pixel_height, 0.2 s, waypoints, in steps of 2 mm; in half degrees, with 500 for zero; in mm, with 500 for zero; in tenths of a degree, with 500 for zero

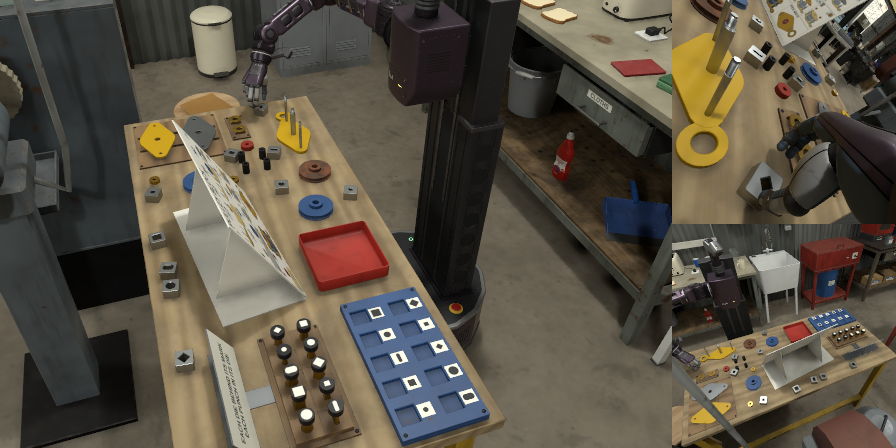R -232 975 1733, 0 100 0, -35 0 -94, 45, tips 13 11 104, 20 68 105, 5 68 105, -8 34 56, -18 33 50. Base. Camera 1843, 0 65 76, 100 -1 0

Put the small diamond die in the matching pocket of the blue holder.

R259103428500505500501t500500500i500500500m500500500r500500500l500500500 B500500500
